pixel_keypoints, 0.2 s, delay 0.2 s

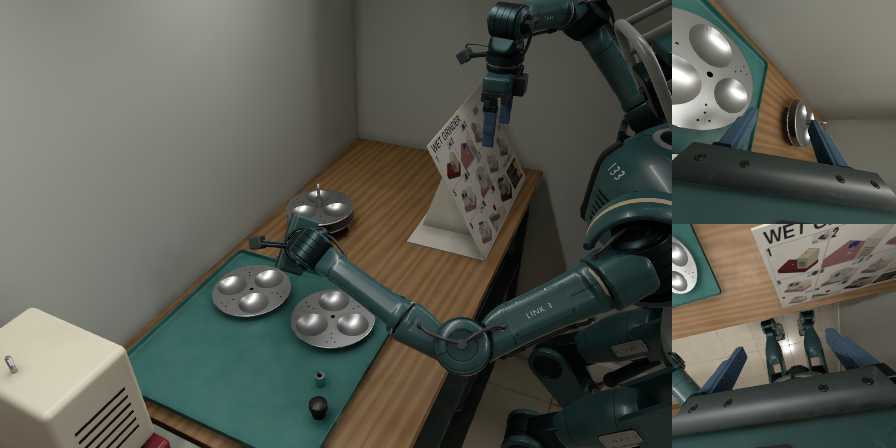R 321 -191 1133, 5 83 55, 48 -50 72, 110. L -104 35 1190, -29 -5 95, 31 -95 4, 72. Base. Camera 809, -5 -83 -55

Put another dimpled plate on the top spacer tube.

R665269500 L451569460439522458437589467 B500500500
